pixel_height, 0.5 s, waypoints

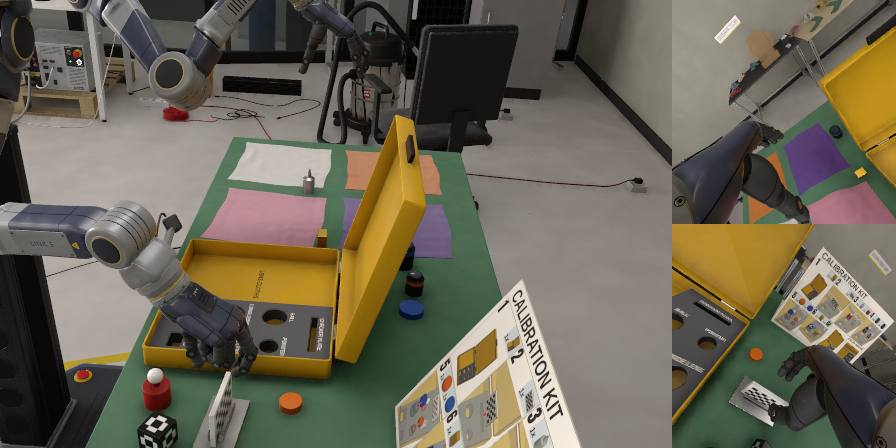R -134 649 711, 0 100 0, 99 0 -13, 41, tips 15 19 124, 24 75 125, 6 75 125, -10 40 66, -22 39 60. L 15 392 1293, 0 100 0, -100 0 5, 96, tips 15 12 123, 21 -106 124, 4 -106 125, -13 -107 122, -28 -104 102. Base. Camera 771, 3 50 87, 100 -6 0

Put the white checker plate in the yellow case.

R218366114500501500495t500504500i500498500m500498500r500500500l500499499 B500500500
